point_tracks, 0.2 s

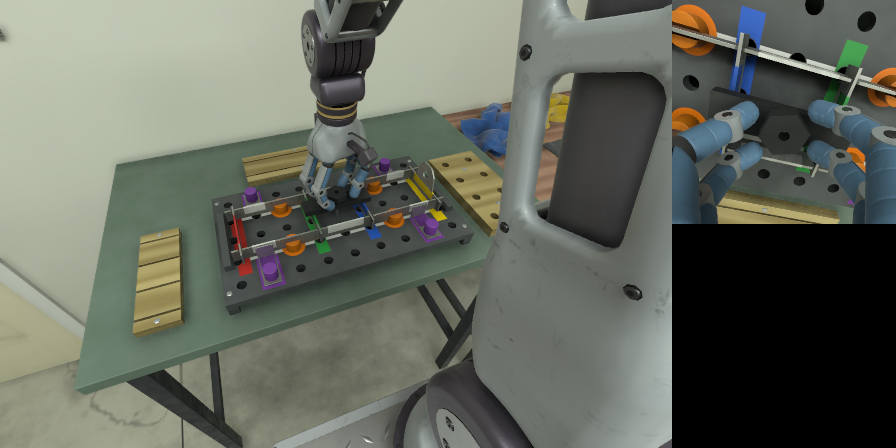R 1 -59 588, 0 68 73, -80 43 -41, 37, tips 19 -26 147, 18 26 146, -18 27 147, -18 -26 147. Camera 461, 0 -68 -73
0: (335.7, 133.1, 0.501)
1: (347.4, 184.8, 0.600)
2: (322.7, 196.9, 0.577)
3: (0.019, -0.026, 0.147)
4: (0.018, 0.026, 0.146)
5: (-0.018, 0.027, 0.147)
6: (-0.018, -0.026, 0.147)

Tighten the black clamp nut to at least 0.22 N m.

0: (335.7, 133.6, 0.501)
1: (347.4, 185.3, 0.601)
2: (322.8, 197.3, 0.578)
3: (0.019, -0.027, 0.146)
